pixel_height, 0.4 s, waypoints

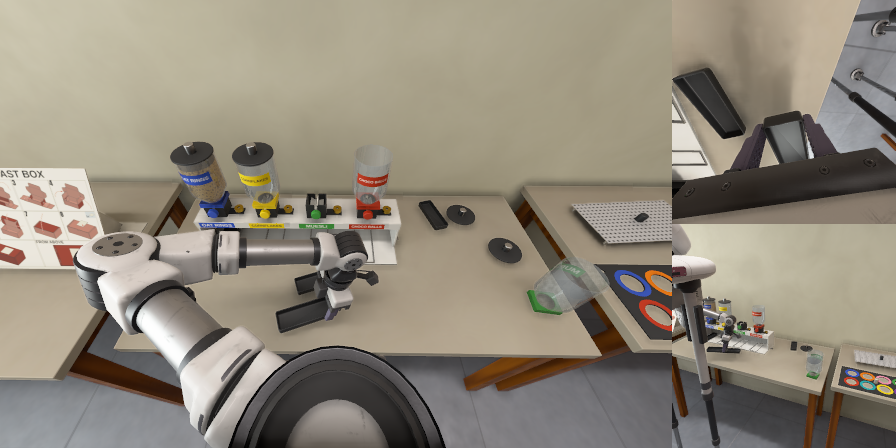R -26 640 281, -23 97 -9, 32 -1 -95, 52. Base. Head 1 49. Camera 731, 0 75 66, 100 0 0

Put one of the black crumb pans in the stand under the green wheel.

R325303097480579493496 B501500500
